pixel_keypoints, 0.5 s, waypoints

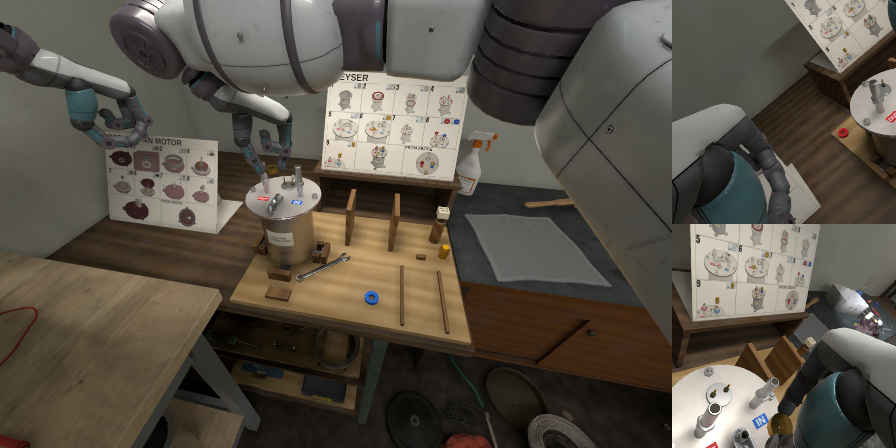R -136 -125 530, -1 76 65, 92 -25 31, 11, tips 22 35 153, 23 79 155, 9 55 79. L -413 -157 508, 0 77 64, -37 59 -71, 0, tips 24 -48 133, 28 -64 135, 9 -55 85. Base. Head 11 40. Camera 575, 0 -77 -64

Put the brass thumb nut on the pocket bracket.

R419359507426445511436443501t501508498i501492498m500500500 L259281499t501498499i500501499m500500500
